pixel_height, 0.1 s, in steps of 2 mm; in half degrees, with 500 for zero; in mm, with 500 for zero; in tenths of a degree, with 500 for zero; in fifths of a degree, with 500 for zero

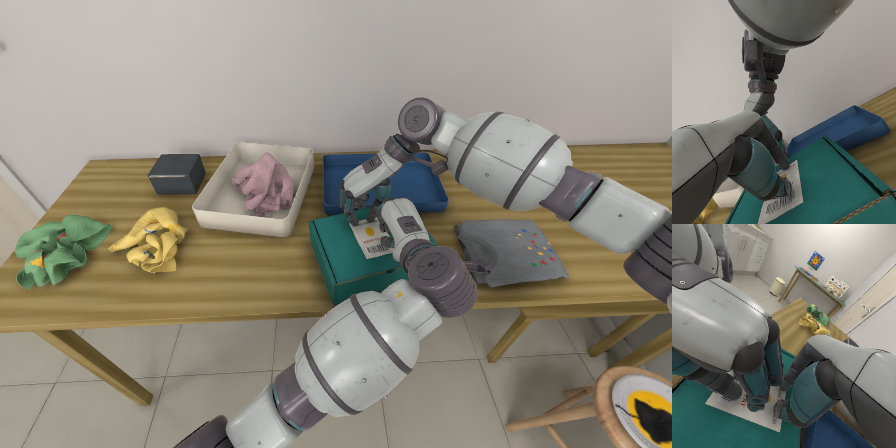R 63 535 547, 0 100 2, -98 0 -20, 7, tips 20 38 154, 23 77 155, 9 54 93. L 114 524 496, -18 82 54, 25 57 -78, 6, tips 14 -37 155, 24 -71 155, 9 -54 93. Base. Head -5 46. Camera 1436, 0 71 70, 100 0 0

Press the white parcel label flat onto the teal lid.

R361220444499500499504t501501499i498509501m500500499 L386236447501500500501t510500501i500500500m499500500 B500500500 E501500
